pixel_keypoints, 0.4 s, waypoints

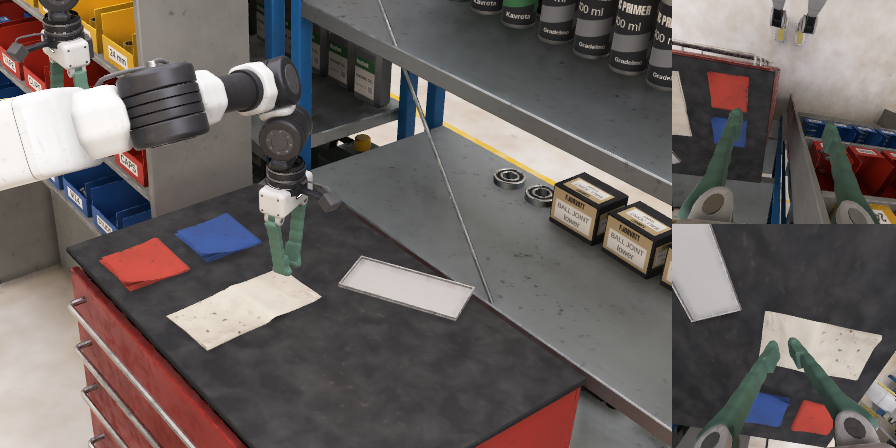R -84 66 1729, -2 85 53, -48 46 -75, 14. L -470 -186 1822, -2 85 53, -60 -43 67, 124. Camera 1043, 2 -85 -53

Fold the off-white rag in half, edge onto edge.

R412454489413537490413554488 L232251500223323500257366500
